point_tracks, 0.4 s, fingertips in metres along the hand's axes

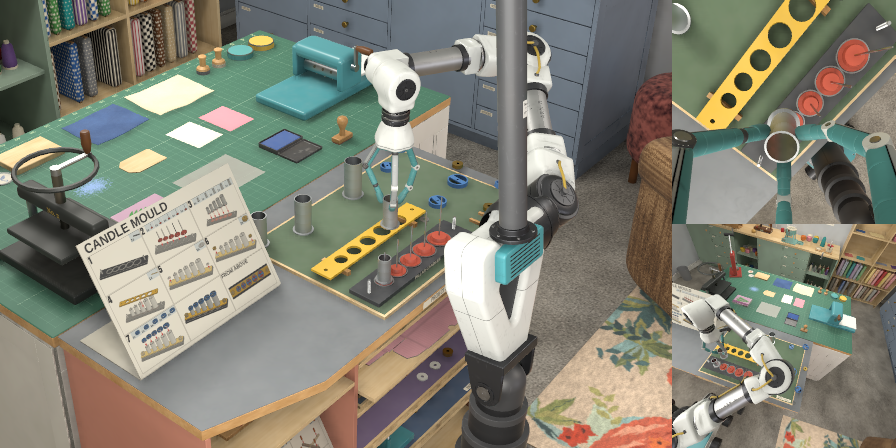R 123 -50 2294, -1 83 56, 87 28 -40, 28, tips 0 -22 198, 16 10 198, -18 10 199. Base. Camera 2275, 1 -83 -55
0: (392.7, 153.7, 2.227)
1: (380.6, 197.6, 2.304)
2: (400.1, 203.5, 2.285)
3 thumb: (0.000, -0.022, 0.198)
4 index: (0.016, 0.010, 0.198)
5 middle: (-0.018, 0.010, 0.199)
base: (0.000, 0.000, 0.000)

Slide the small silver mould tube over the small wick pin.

0: (400.8, 161.9, 2.206)
1: (392.0, 207.3, 2.279)
2: (405.5, 211.5, 2.265)
3 thumb: (0.000, -0.011, 0.195)
4 index: (0.002, 0.002, 0.193)
5 middle: (-0.002, 0.001, 0.193)
